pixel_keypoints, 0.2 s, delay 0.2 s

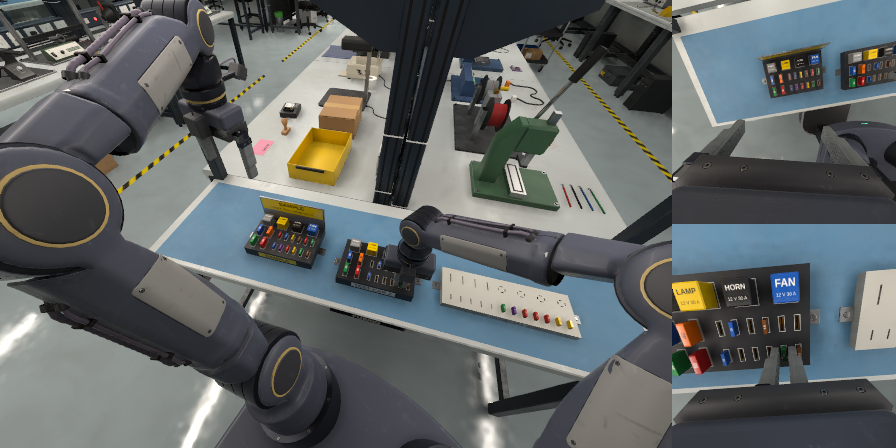R 171 152 665, 0 65 76, 96 20 -18, 12. L -218 -127 522, 0 66 76, 85 39 -34, 110. Base. Camera 650, 0 -65 -76

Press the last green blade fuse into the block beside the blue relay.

R578539469561576474574581474 L372319500417422501373393500 B500500500
